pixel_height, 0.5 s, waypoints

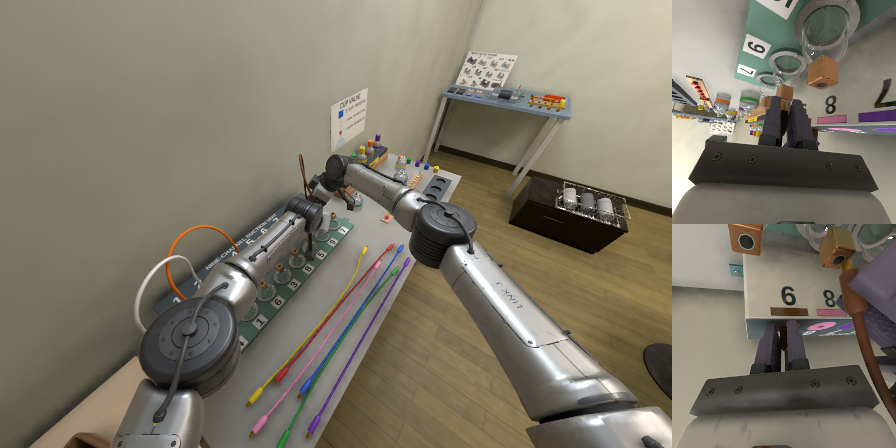R -82 494 569, -58 81 10, -17 0 -99, 12. L -53 518 490, 15 80 58, -97 -1 26, 12. Base. Camera 612, 0 73 69, 100 0 0

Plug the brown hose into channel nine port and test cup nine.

R311201120500500501488 L319223092504500499488 B500500500
